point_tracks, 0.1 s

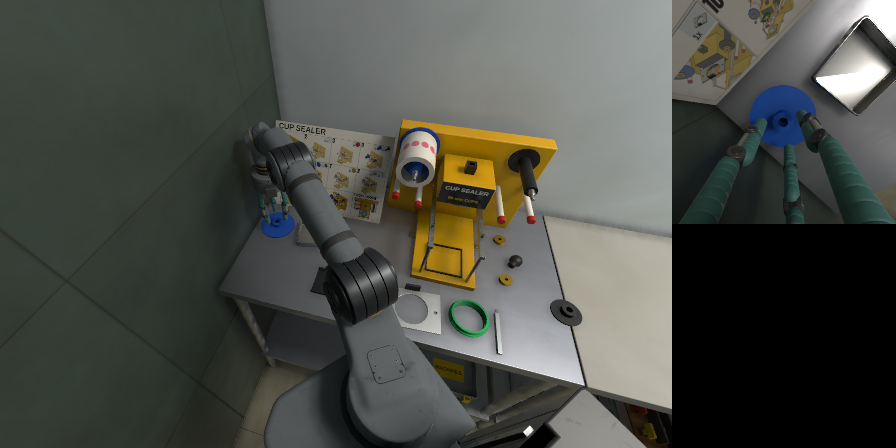R -208 -32 1031, -1 67 75, 97 19 -16, 52. Base. Head -31 48. Camera 806, 0 -66 -75
0: (269.7, 187.7, 0.942)
1: (265.2, 211.9, 1.037)
2: (284.8, 215.8, 1.026)
base: (0.000, 0.000, 0.000)
head: (-0.536, 0.846)

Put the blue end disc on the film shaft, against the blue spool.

0: (270.5, 192.4, 0.959)
1: (266.1, 215.7, 1.054)
2: (285.3, 219.6, 1.043)
